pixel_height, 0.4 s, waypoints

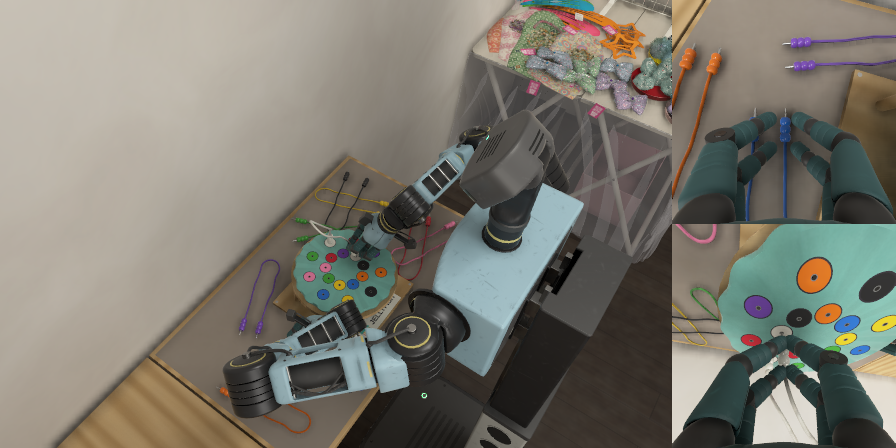R 58 1201 862, -47 87 13, -27 0 -96, 0, tips 19 -2 132, 19 7 133, -19 8 132, -19 -4 132. L -91 1321 666, -53 83 16, 30 0 95, 14, tips 19 15 131, 19 -15 131, -19 -15 131, -19 15 131. Base. Camera 1360, 0 79 61, 100 0 0

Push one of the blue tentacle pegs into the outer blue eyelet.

R364249149496500484500t500522486i500464475m500468479r500531478 L295346021500501498501t500500500i500500500m500500500r500500500 B500500500
